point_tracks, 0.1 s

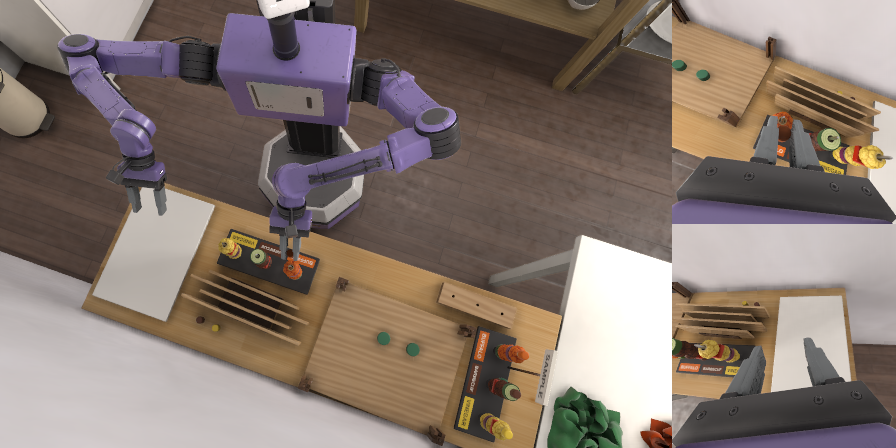R -472 -42 1094, -7 82 57, -99 -12 3, 54. L -115 74 1091, -8 82 57, -99 -12 3, 20. Base. Camera 1303, 0 -23 -97
0: (139.8, 164.1, 1.026)
1: (162.9, 208.2, 1.093)
2: (134.1, 204.9, 1.096)
10: (290.2, 212.7, 1.022)
11: (281.5, 251.3, 1.092)
12: (297.1, 253.2, 1.090)
base: (0.000, 0.000, 0.000)

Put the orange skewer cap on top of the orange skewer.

0: (139.9, 164.2, 1.025)
1: (163.0, 208.3, 1.093)
2: (134.2, 205.0, 1.095)
10: (289.2, 221.9, 1.018)
11: (282.7, 260.3, 1.087)
12: (293.9, 261.7, 1.086)
